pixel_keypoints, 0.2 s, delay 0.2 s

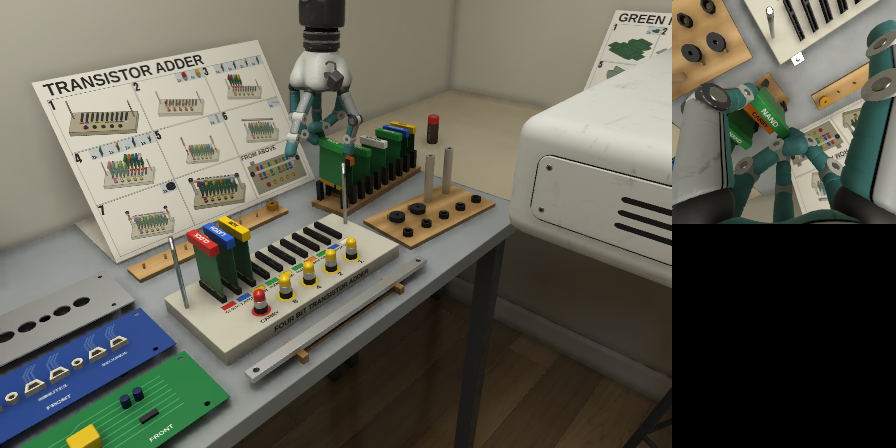R -26 -148 870, -2 90 45, -76 -30 58, 37, tips 0 -60 148, 111 -36 130, 6 8 142, -7 8 143, 16 5 117. Base. Camera 441, -4 -86 -50

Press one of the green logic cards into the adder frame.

R468246435479364441461356434t500525497i501500499m489486487r511486487l500500499 B500500500
